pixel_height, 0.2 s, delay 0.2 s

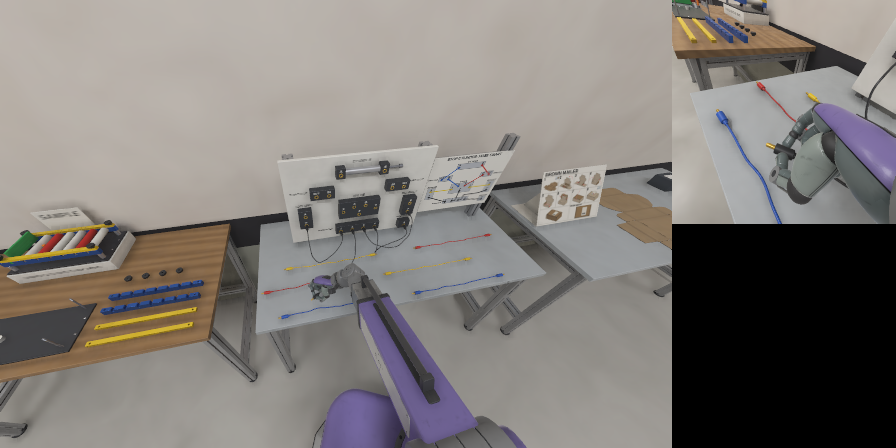R -85 881 460, -31 89 -34, -73 1 69, 0, tips 18 35 104, 19 59 105, 7 32 72, -8 29 65, -17 31 57. Base. Camera 920, 0 70 72, 100 0 0

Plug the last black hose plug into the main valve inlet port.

R322284072498536498501t500507496i502491494m500500499r500501499l501500501 B500500500
